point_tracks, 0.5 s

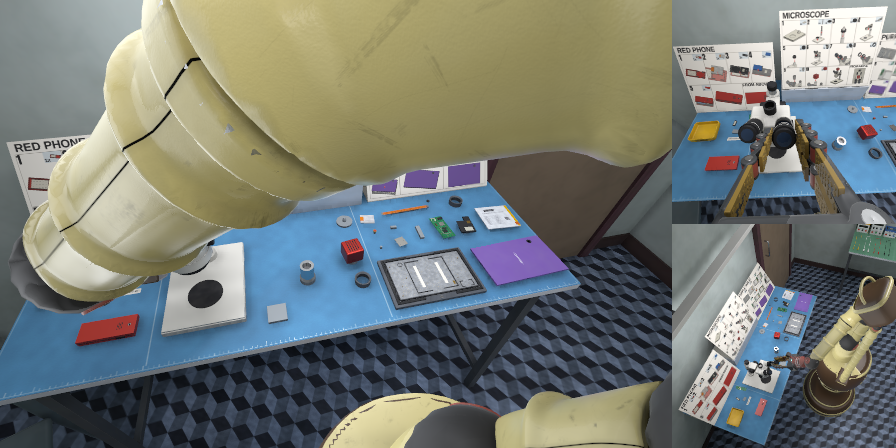R -255 15 548, -17 -6 98, 98 -14 16, 36. Base. Camera 695, 1 -72 -69
0: (150.0, 239.9, 0.429)
1: (159.5, 234.6, 0.543)
2: (195.5, 229.5, 0.552)
base: (0.000, 0.000, 0.000)

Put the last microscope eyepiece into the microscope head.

0: (152.6, 241.2, 0.436)
1: (164.2, 235.0, 0.551)
2: (194.0, 230.7, 0.558)
